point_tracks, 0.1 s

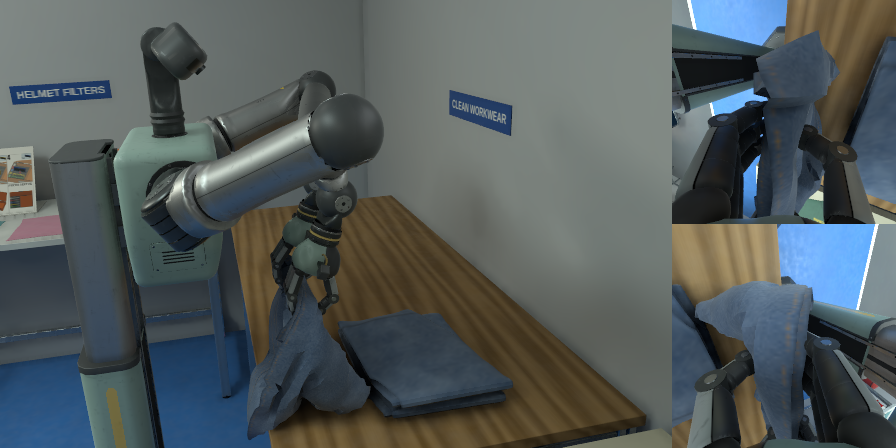R -69 168 1182, -30 92 23, -93 -23 -30, 15, tips 0 -31 144, 23 -2 146, 0 2 147, -23 -3 145. L -100 124 1342, -29 92 25, 93 22 29, 12, tips 0 13 143, 23 -14 146, 0 -17 147, -23 -16 146. Base. Camera 1558, -5 -95 -32
0: (317.5, 253.2, 1.154)
1: (307.5, 311.6, 1.187)
2: (290.6, 308.3, 1.177)
3: (0.000, -0.031, 0.144)
4: (0.023, -0.002, 0.146)
5: (0.000, 0.002, 0.147)
6: (-0.023, -0.003, 0.145)
10: (304.6, 229.1, 1.312)
11: (296.2, 280.9, 1.347)
12: (282.1, 278.2, 1.338)
13: (0.000, 0.013, 0.143)
14: (0.023, -0.014, 0.146)
15: (0.000, -0.017, 0.147)
16: (-0.023, -0.016, 0.146)
base: (0.000, 0.000, 0.000)

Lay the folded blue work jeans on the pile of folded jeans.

0: (319.8, 263.2, 1.161)
1: (306.2, 320.4, 1.192)
2: (296.4, 318.5, 1.186)
3: (0.000, -0.010, 0.138)
4: (0.023, -0.012, 0.140)
5: (0.000, -0.012, 0.140)
6: (-0.023, -0.012, 0.140)
10: (306.6, 238.0, 1.320)
11: (295.0, 288.7, 1.353)
12: (286.3, 286.9, 1.347)
13: (0.000, -0.004, 0.135)
14: (0.023, -0.004, 0.142)
15: (0.000, -0.005, 0.142)
16: (-0.023, -0.006, 0.143)
